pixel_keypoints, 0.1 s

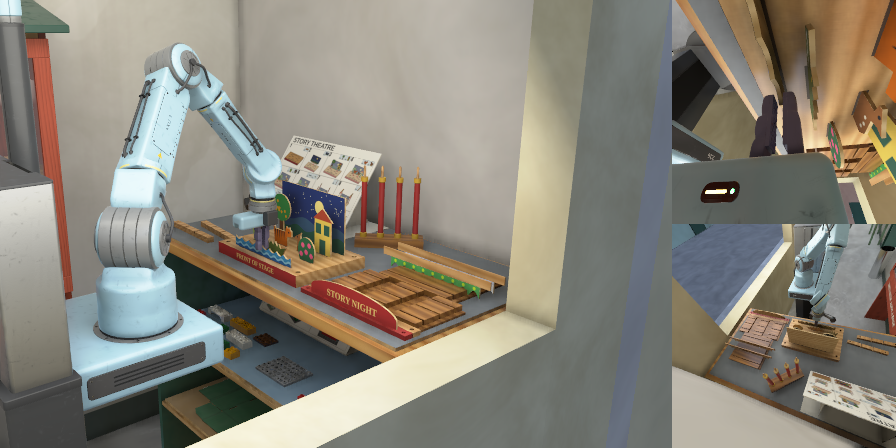R -183 50 1723, -2 96 29, 76 -18 63, 8. Camera 603, 1 -96 -28

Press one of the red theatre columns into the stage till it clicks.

R427439495420511492435506498
